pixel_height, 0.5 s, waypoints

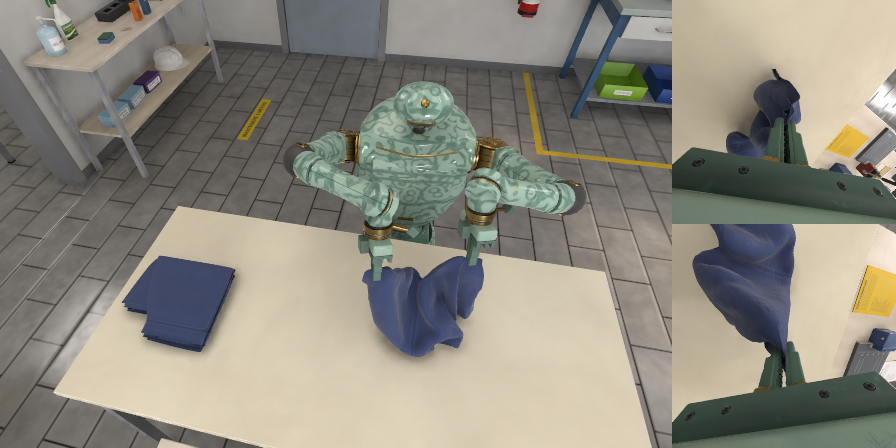R 80 842 571, -1 95 -31, 16 -31 -94, 6. L 331 843 613, 0 96 -29, 12 -29 -95, 4. Base. Camera 1106, -2 75 66, 100 3 0

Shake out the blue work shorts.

R375253343481522496498 L490251343481518498497
